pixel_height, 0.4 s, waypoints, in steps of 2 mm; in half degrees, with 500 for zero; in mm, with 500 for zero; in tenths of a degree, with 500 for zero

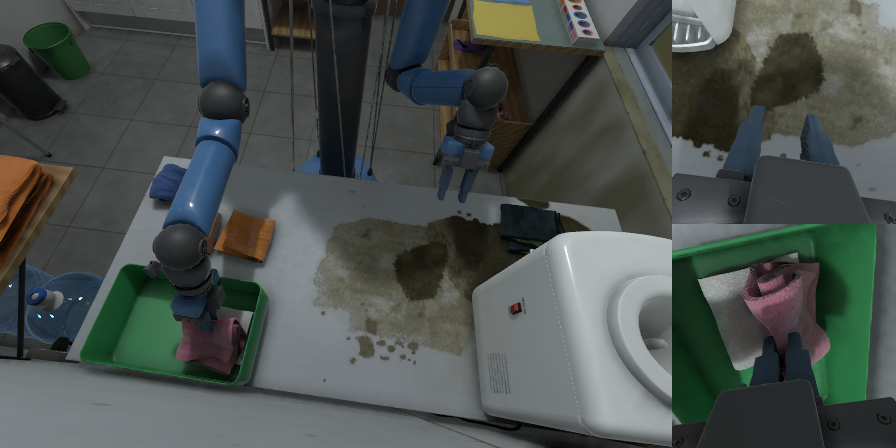R -254 675 113, -6 93 -37, -14 -38 -92, 10. L 276 588 380, -8 85 -53, -99 0 15, 36. Base. Camera 1540, 2 89 46, 100 -2 0

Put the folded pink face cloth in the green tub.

R210318427504500499498 L451194475500500500500 B500500500
